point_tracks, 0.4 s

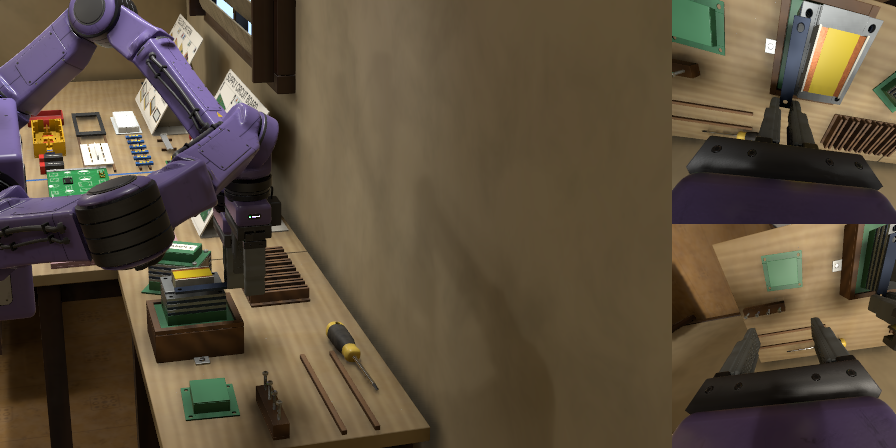R -127 74 1565, -1 94 35, -28 -34 90, 72. L -165 87 1756, -2 94 35, -28 -34 90, 15. Base. Camera 1591, 2 -94 -35
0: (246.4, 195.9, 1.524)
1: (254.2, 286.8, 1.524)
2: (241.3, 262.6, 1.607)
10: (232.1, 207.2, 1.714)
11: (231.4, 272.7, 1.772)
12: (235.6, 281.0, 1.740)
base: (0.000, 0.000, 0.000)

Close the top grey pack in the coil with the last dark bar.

0: (246.1, 195.9, 1.524)
1: (253.9, 286.8, 1.524)
2: (241.0, 262.6, 1.607)
10: (231.7, 208.4, 1.717)
11: (231.9, 275.6, 1.767)
12: (234.3, 280.3, 1.749)
